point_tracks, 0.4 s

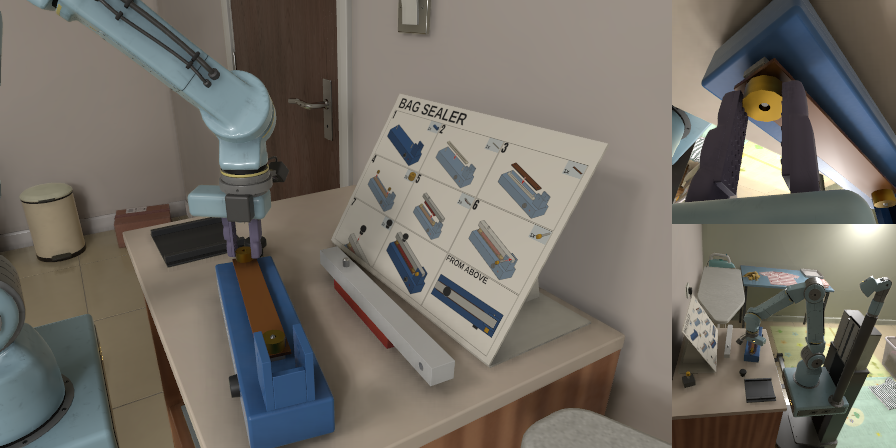R -119 34 719, 1 91 41, 99 5 -13, 23. Base. Camera 398, -2 -91 -40
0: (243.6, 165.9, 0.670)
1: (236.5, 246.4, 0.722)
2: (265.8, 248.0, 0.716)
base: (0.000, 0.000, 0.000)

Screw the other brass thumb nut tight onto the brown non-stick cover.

0: (239.2, 168.0, 0.662)
1: (243.6, 247.9, 0.718)
2: (249.7, 253.2, 0.703)
